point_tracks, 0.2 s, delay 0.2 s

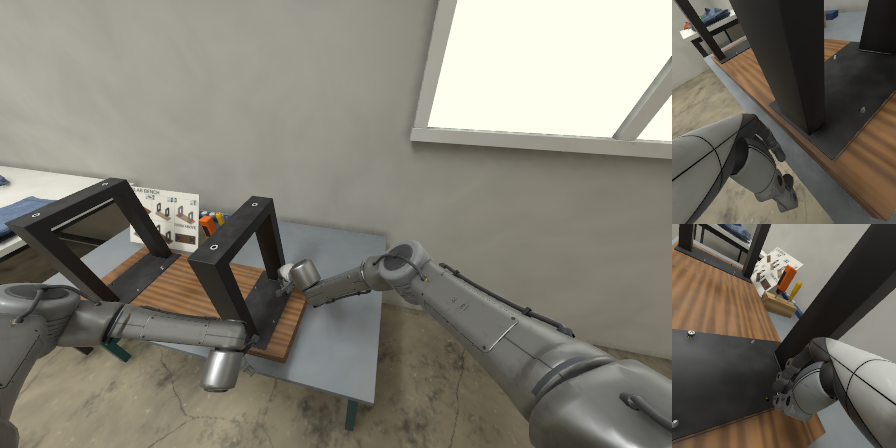R -191 250 874, -9 76 64, -57 -57 59, 1, tips 17 40 134, 26 58 136, 7 57 135, -11 46 62. L -284 450 708, 29 70 65, 84 13 -52, 10, tips 17 -32 123, 18 -70 124, 7 -47 80, -11 -44 71. Base. Head -2 37. Camera 1489, 0 -79 -61
0: (284.6, 267.8, 0.797)
1: (287.4, 289.2, 0.868)
2: (284.9, 285.2, 0.880)
3: (0.017, 0.040, 0.134)
4: (0.026, 0.058, 0.136)
5: (0.007, 0.057, 0.135)
6: (-0.011, 0.046, 0.062)
10: (221.6, 352.9, 0.630)
11: (248.2, 367.6, 0.700)
12: (242.2, 363.1, 0.715)
13: (0.017, -0.032, 0.123)
14: (0.018, -0.070, 0.124)
15: (0.007, -0.047, 0.080)
16: (-0.011, -0.044, 0.071)
base: (0.000, 0.000, 0.000)
head: (-0.036, 0.652)

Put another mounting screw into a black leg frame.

0: (283.2, 267.9, 0.800)
1: (285.7, 288.8, 0.873)
2: (283.4, 284.9, 0.884)
3: (0.015, 0.047, 0.132)
4: (0.025, 0.054, 0.134)
5: (0.007, 0.054, 0.134)
10: (222.0, 352.9, 0.637)
11: (248.5, 367.2, 0.708)
12: (242.6, 362.9, 0.723)
13: (0.016, -0.032, 0.123)
14: (0.018, -0.069, 0.124)
